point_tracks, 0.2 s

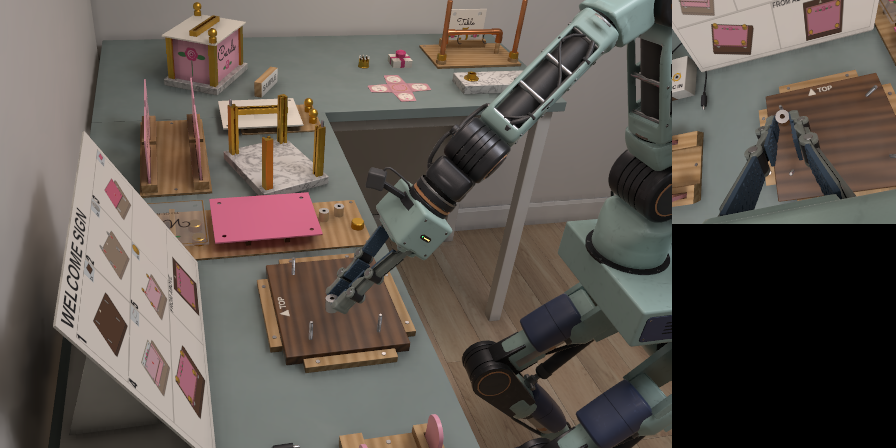R 11 101 1027, -63 71 30, -27 -56 78, 18. Base. Camera 761, 6 -82 -57
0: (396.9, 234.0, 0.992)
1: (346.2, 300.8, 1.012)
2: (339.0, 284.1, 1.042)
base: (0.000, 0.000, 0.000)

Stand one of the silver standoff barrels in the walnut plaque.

0: (387.8, 238.5, 0.990)
1: (336.2, 303.1, 1.014)
2: (331.0, 290.5, 1.037)
